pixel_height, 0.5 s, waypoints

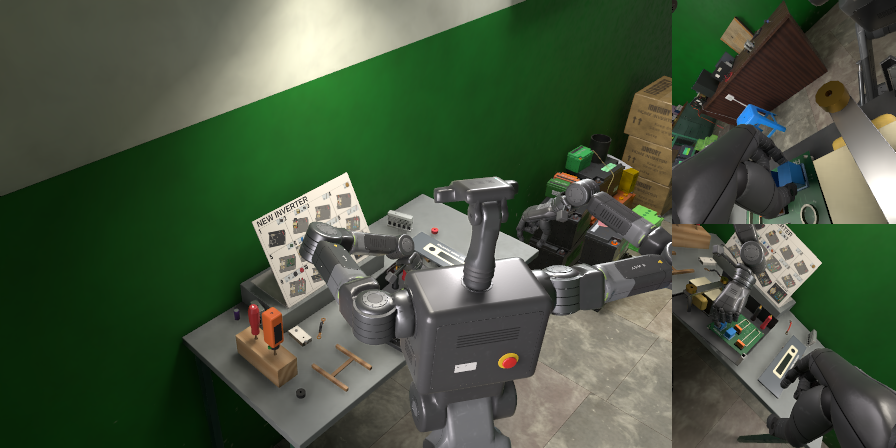R 571 1105 1485, 0 100 0, -83 0 55, 23, tips 15 21 124, 15 73 126, 7 43 74, -10 40 66, -21 40 59. L 280 1315 1439, 8 99 13, -88 0 47, 10, tips 14 -31 123, 15 -67 125, 7 -45 63, -10 -43 56, -22 -42 51. Base. Camera 1375, 0 57 82, 100 1 0

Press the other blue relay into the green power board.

R530239270500500500499t500500500i499500500m500500500r500500500l500501499 L427305053500500500490t507460479i509545475m500500500r500500500l501501501 B500500500
